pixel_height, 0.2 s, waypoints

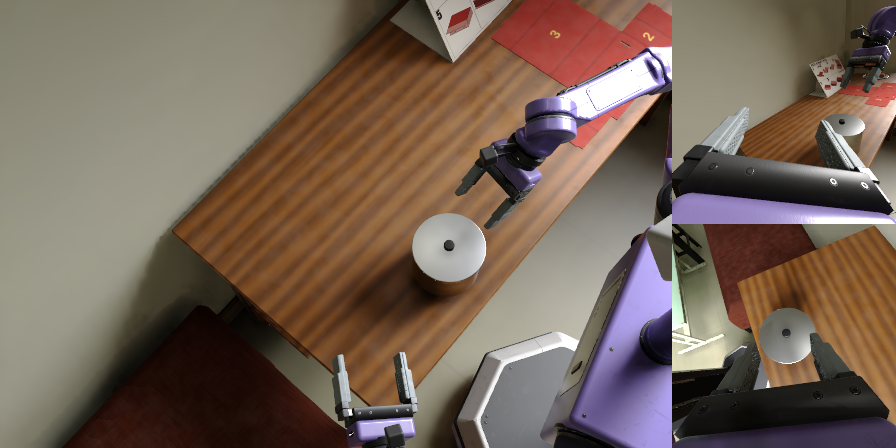R 163 1251 521, -50 79 -36, -58 0 81, 70. L -34 1177 225, -14 7 99, 92 39 10, 94. Camera 1495, -7 93 37, 100 7 0

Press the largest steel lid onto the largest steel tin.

done
